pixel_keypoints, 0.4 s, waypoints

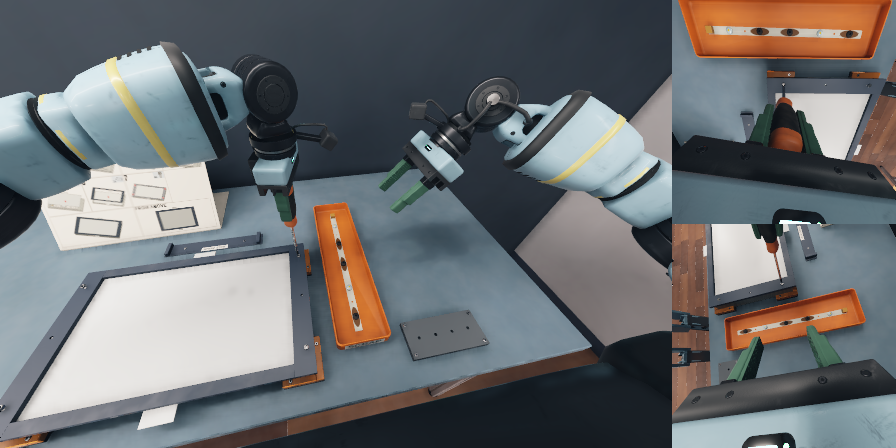R 112 -59 456, -64 62 46, -18 -70 69, 62. L -95 -30 442, 0 71 70, -4 70 -71, 29. Base. Head -10 45. Camera 493, 0 -71 -70

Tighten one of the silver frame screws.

R604388502561475501547438501 L441391500456480531449473471 B500500500
